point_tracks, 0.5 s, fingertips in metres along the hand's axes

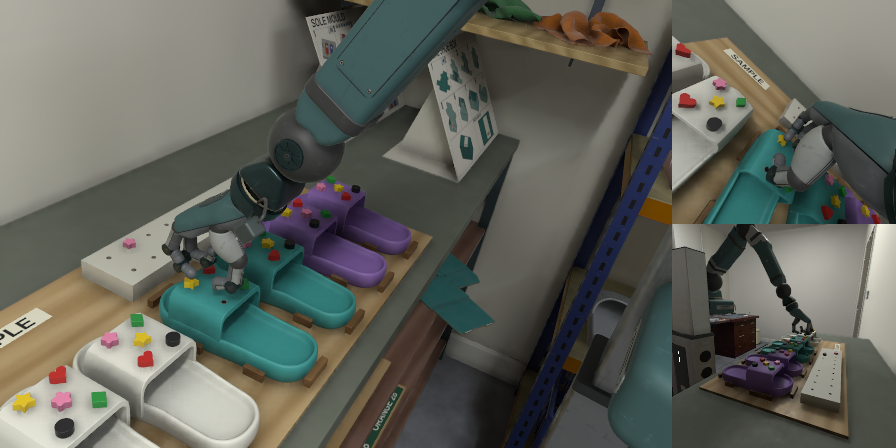R -159 74 690, -11 87 48, -89 -30 35, 14, tips 18 27 107, 17 67 108, 7 44 74. Base. Camera 518, 16 -85 -50
0: (204.0, 195.4, 0.633)
1: (215.7, 288.4, 0.685)
2: (193.2, 279.2, 0.696)
3 thumb: (0.018, 0.027, 0.107)
4 index: (0.017, 0.067, 0.108)
5 middle: (0.007, 0.044, 0.074)
base: (0.000, 0.000, 0.000)

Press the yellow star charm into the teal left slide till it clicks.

0: (197.0, 212.1, 0.647)
1: (214.5, 303.2, 0.695)
2: (192.8, 295.5, 0.708)
4 index: (0.017, 0.066, 0.108)
